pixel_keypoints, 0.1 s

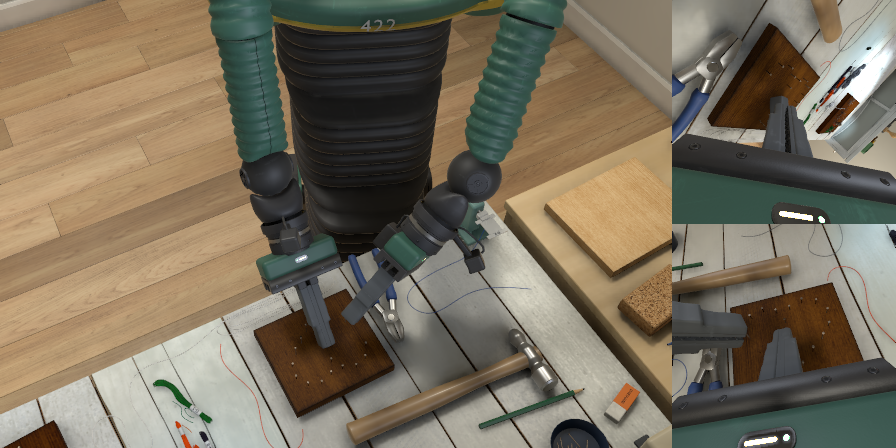R -17 167 1120, 31 93 20, -89 36 -28, 0. L 26 128 1094, -61 73 30, -34 10 -93, 2. Camera 1780, 0 -60 -80

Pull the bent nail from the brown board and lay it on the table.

R462563507495667510480677509 L569544501515636503519631499
